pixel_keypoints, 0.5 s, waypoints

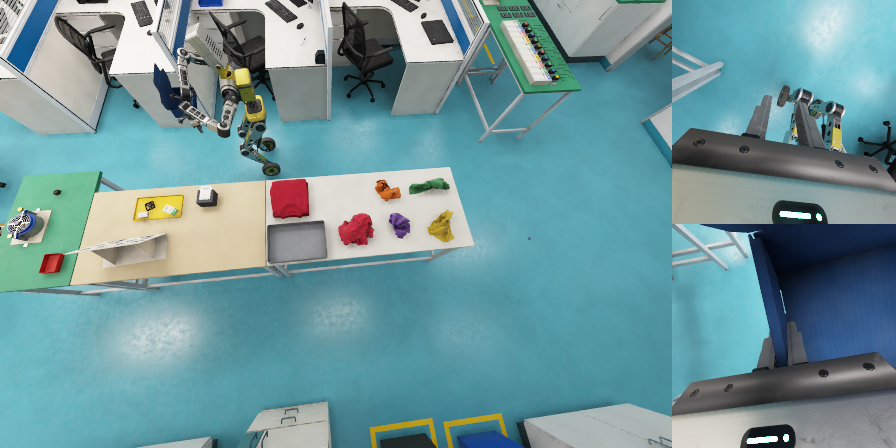R -1221 -886 1886, -52 39 76, -21 -92 33, 9. L -1042 -729 1797, -4 34 94, -41 -86 30, 32. Base. Camera 1682, 4 -34 -94

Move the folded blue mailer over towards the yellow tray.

R350318500349336502349334498 L356340500 B621502525
